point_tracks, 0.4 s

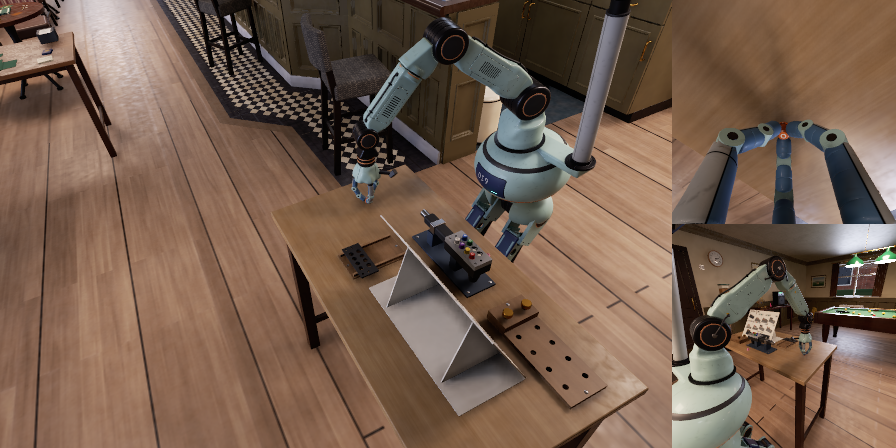R 110 -92 1541, 7 74 67, -70 52 -49, 9, tips 0 -13 146, 10 6 146, -11 6 146. Base. Camera 1003, -8 -74 -67
0: (365.5, 168.7, 1.460)
1: (369.0, 194.8, 1.548)
2: (363.6, 198.7, 1.534)
3: (0.000, -0.013, 0.146)
4: (0.010, 0.006, 0.146)
5: (-0.011, 0.006, 0.146)
base: (0.000, 0.000, 0.000)

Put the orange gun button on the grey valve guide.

0: (371.2, 159.9, 1.409)
1: (373.2, 187.8, 1.496)
2: (369.3, 190.7, 1.486)
3: (0.000, -0.004, 0.142)
4: (-0.002, -0.001, 0.140)
5: (0.000, 0.000, 0.140)
